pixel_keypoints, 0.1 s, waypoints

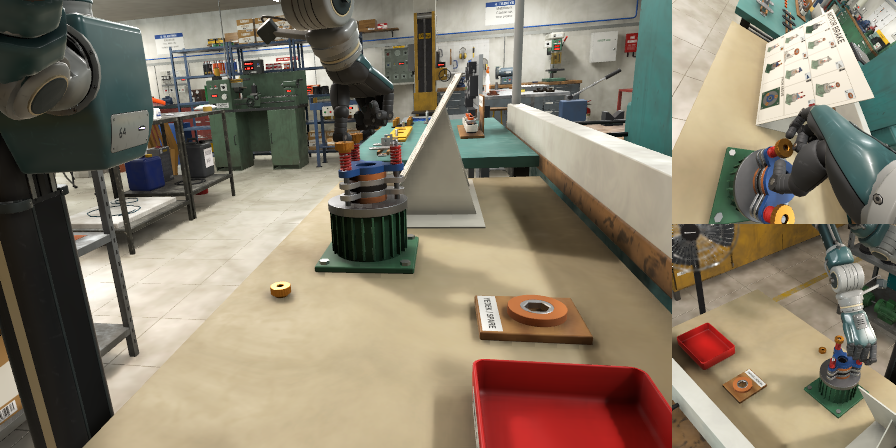R 32 -123 754, 6 96 28, 54 -26 80, 20, tips 17 22 106, 17 72 108, 7 43 75, -10 40 66, -22 39 59. Base. Camera 264, -7 -96 -28

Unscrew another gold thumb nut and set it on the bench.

R516258498513382503527377494t499500500i500500500m500500498r500500500l500500500 B500500500
